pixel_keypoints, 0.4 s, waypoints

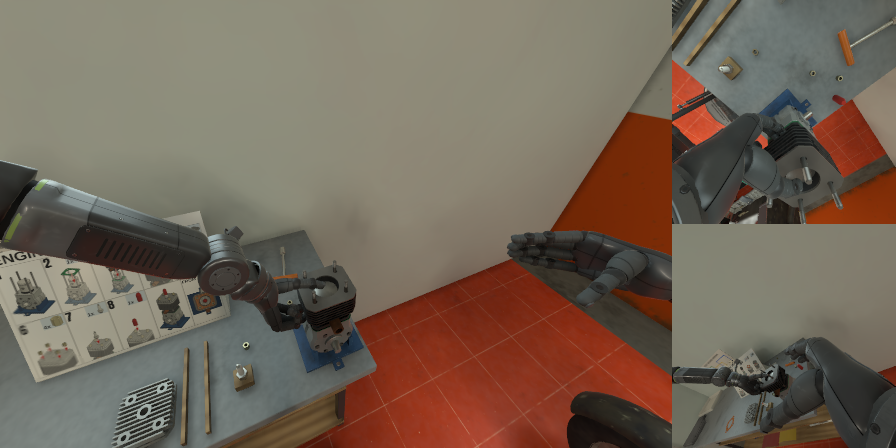R 303 60 363, -97 23 -1, -14 -55 82, 96, tips 15 -12 123, 21 106 124, 4 106 125, -13 107 122, -28 104 102. L -52 159 540, 85 12 52, 39 -81 -45, 67, tips 15 -6 124, 24 -88 126, 6 -88 125, -10 -40 66, -21 -39 59. Base. Camera 639, 0 -80 -61

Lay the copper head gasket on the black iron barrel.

R791533500t500500500m500500500r500500500 L395611448465581444449633463t500509500i500491500m500491500r500500499l500500500 B500500500
